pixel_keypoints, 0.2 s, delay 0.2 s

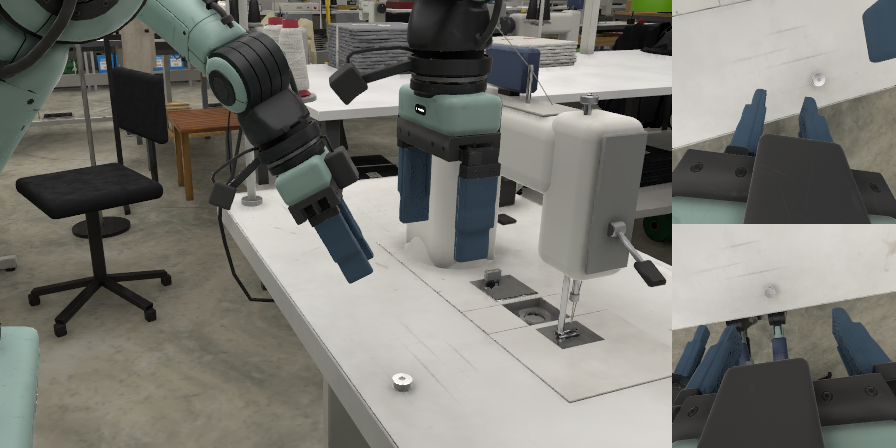R 95 2 605, 0 94 34, 35 31 -88, 94. L 22 39 712, 49 84 23, -6 30 -95, 36. Camera 390, 0 -94 -34

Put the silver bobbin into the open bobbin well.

R610303500 L474518469544672450552634451
